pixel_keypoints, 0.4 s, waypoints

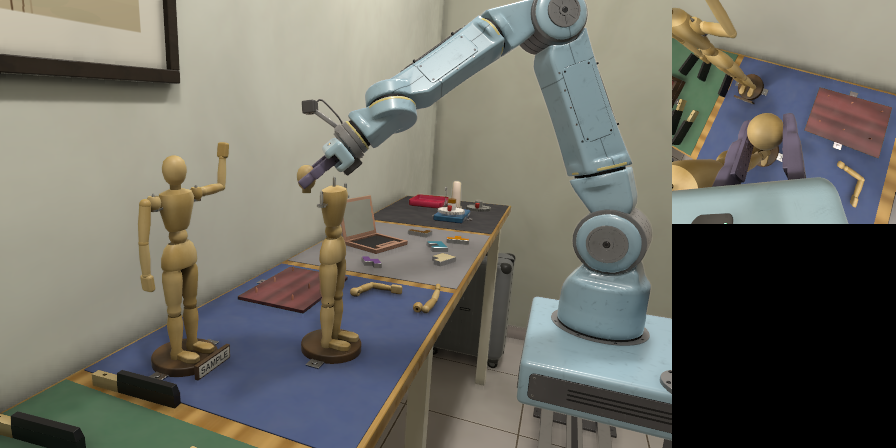R -53 -82 878, -77 63 9, -8 -24 97, 31. Base. Camera 1223, 2 -97 -24

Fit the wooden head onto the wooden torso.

R547329441494399446492398413 B500501500
